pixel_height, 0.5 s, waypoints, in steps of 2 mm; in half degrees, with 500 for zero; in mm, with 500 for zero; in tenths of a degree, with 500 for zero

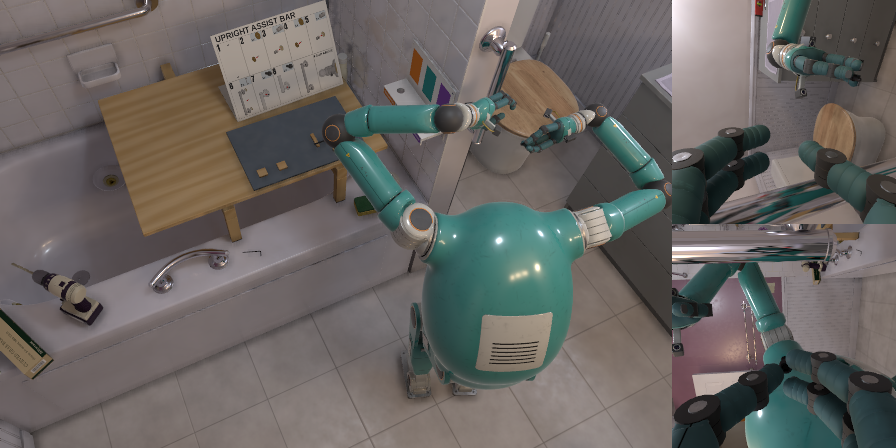R 588 1283 1077, -91 7 -42, 5 100 5, 0, tips 0 -9 146, 12 10 147, -12 6 146. L 478 1144 1073, 77 39 50, -33 92 -21, 21, tips 0 20 145, 12 -19 146, -12 -18 146. Base. Camera 2329, 2 85 53, 100 -2 0

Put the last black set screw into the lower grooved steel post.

R499124510499502499500t500503499i500496499m500500499 L501107593500500500501t500500500i500500500m500500500
